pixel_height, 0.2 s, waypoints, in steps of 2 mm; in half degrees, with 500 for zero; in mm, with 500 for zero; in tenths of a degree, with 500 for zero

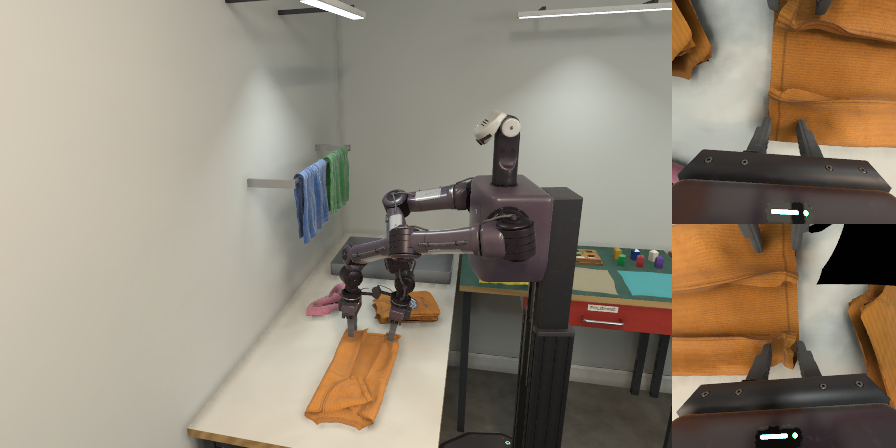R 162 888 1493, -20 98 6, 25 -1 97, 35. L 27 890 1531, 0 100 0, -26 0 -97, 36. Base. Camera 1713, -1 31 95, 100 4 0

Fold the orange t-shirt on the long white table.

R391333412500500500500 L352329411500500500500 B500500500
